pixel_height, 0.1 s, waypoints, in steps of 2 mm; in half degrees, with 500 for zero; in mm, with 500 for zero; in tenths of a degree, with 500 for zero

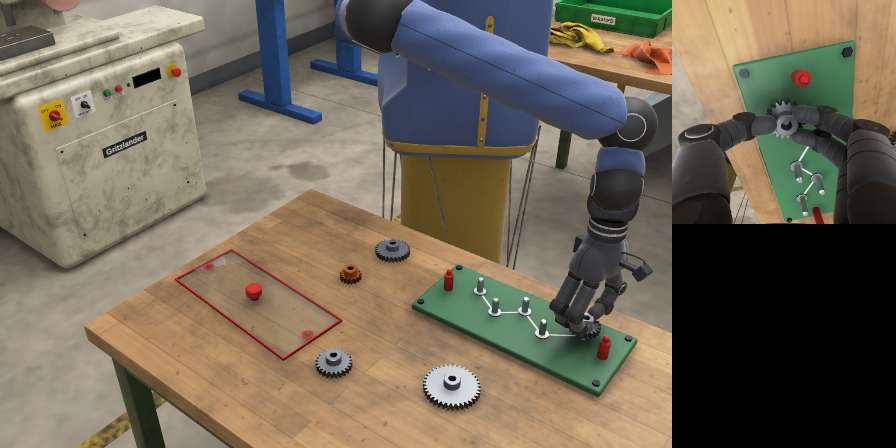R 405 829 946, -5 100 -6, -81 -8 -58, 17, tips 0 -20 157, 15 19 160, -15 20 160. Base. Camera 1754, -2 54 84, 100 4 0

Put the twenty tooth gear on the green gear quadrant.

R584327455500502499485t500514493i500488494m500485492 B500500500
